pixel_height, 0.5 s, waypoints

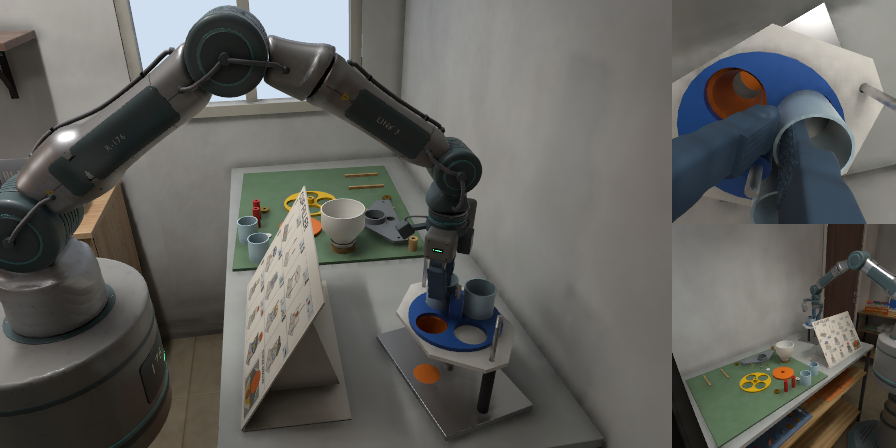R 183 557 737, 1 100 0, 40 0 92, 6. Base. Camera 733, -1 49 87, 100 1 0

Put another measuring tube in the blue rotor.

R439291176500500500512 B500500500
